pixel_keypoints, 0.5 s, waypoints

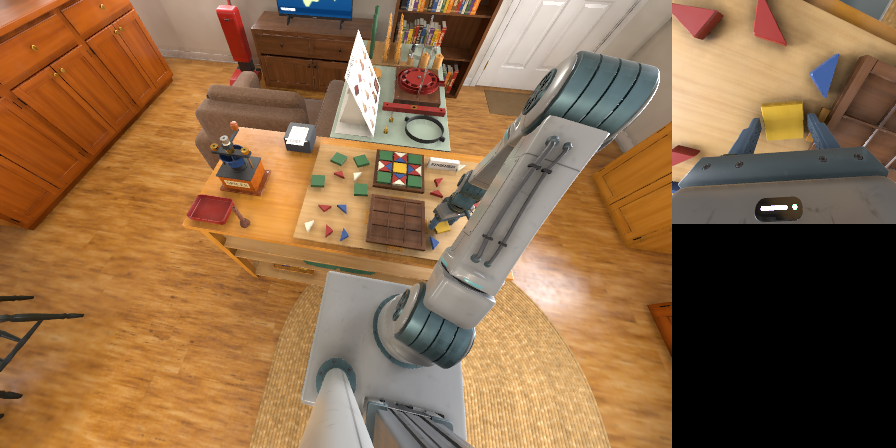R 390 0 827, 0 49 87, -97 22 -13, 67. Base. Camera 757, 0 -48 -88

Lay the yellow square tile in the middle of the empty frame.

R620470495612495495596500497 B500500500
